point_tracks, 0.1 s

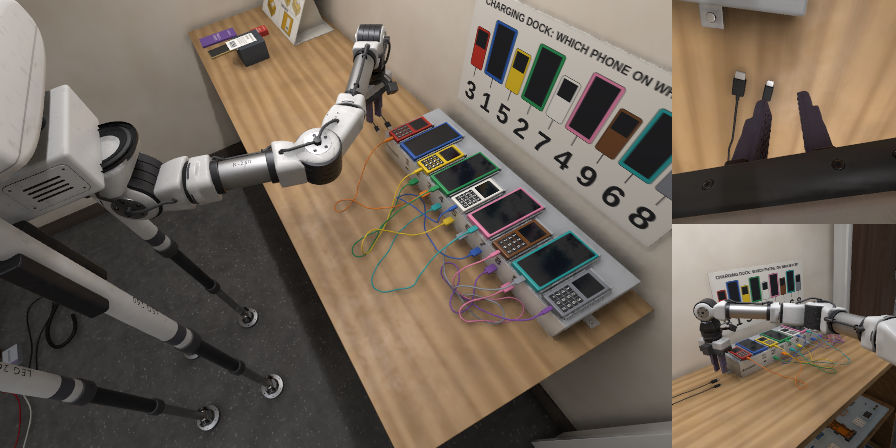R 113 -324 1000, 13 56 82, -69 64 -33, 27. Base. Camera 737, -13 -55 -82
0: (371.4, 77.4, 0.902)
1: (378.0, 110.0, 1.008)
2: (367.8, 118.5, 0.993)
base: (0.000, 0.000, 0.000)

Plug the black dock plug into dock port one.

0: (383.1, 74.2, 0.925)
1: (390.5, 107.5, 1.026)
2: (377.0, 113.2, 1.020)
